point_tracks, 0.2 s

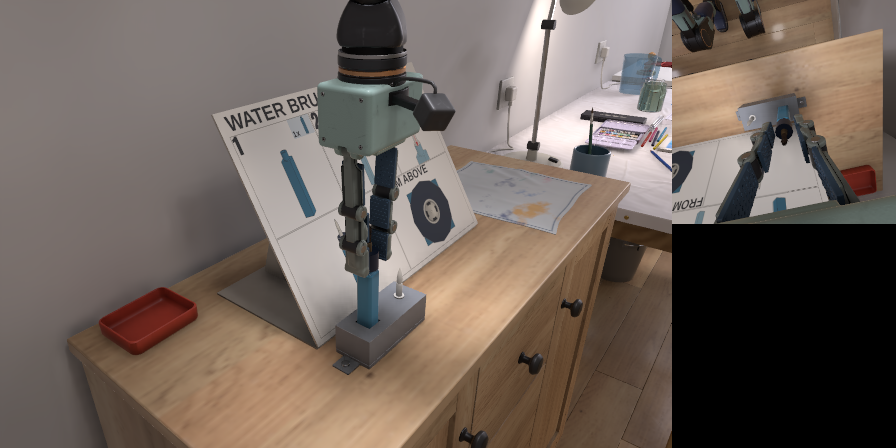R 36 26 568, 1 89 45, -61 36 -70, 32. Base. Camera 417, -2 -89 -45
0: (369.8, 140.6, 0.514)
1: (380.9, 237.6, 0.586)
2: (354.2, 256.4, 0.550)
base: (0.000, 0.000, 0.000)

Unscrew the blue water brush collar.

0: (369.1, 141.2, 0.513)
1: (388.4, 242.0, 0.577)
2: (346.5, 252.4, 0.558)
